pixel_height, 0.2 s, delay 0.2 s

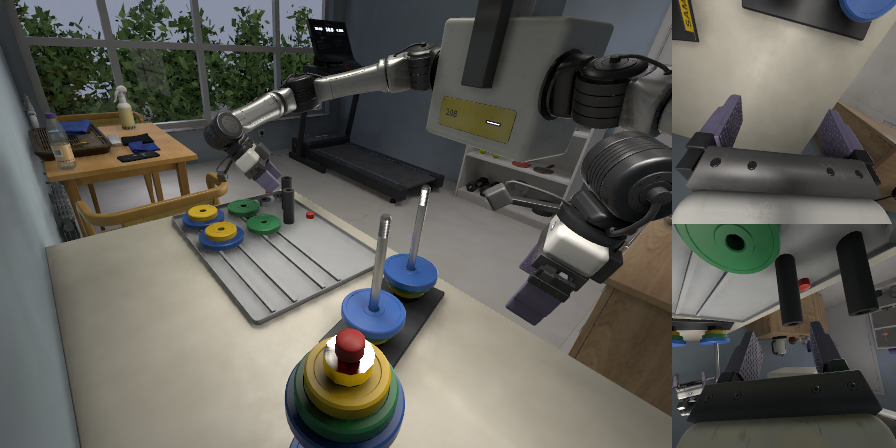R -150 343 855, 68 73 5, -8 1 100, 60. L 274 273 353, -21 97 15, 57 0 83, 94. Base. Camera 479, 3 48 88, 100 -6 0

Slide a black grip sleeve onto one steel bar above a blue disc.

R270190102502490497500 L533286208500500500500 B500500500
